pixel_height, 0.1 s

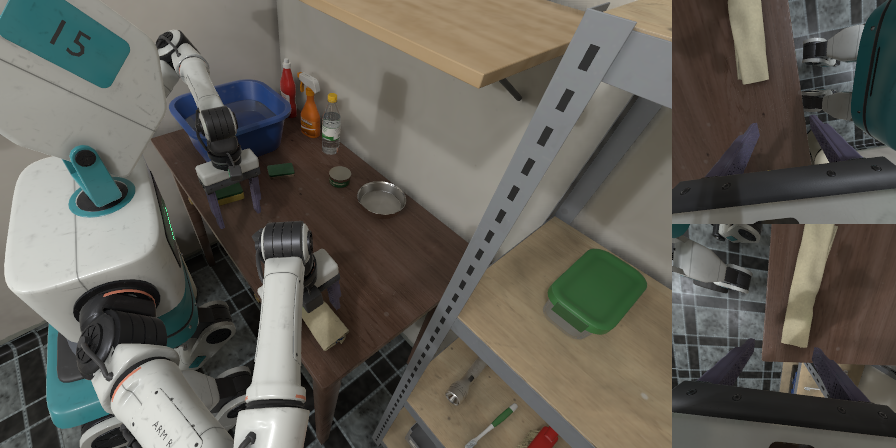R -19 636 337, 13 99 9, 80 -15 57, 100. L -216 647 625, 1 100 0, -82 0 -58, 88. Base. Camera 769, 3 73 68, 100 -5 0

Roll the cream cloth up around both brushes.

done
